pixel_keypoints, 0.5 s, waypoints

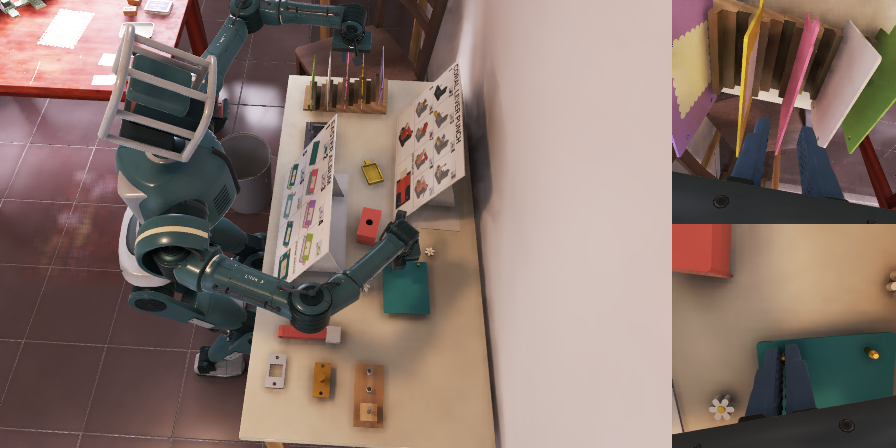R 151 106 1483, -3 38 93, 99 -9 7, 5. L 43 -508 1691, -3 22 97, -100 -7 -1, 26. Base. Camera 1354, 2 -53 -85

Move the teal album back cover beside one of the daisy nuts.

R550531510540556509545553510 L515220500
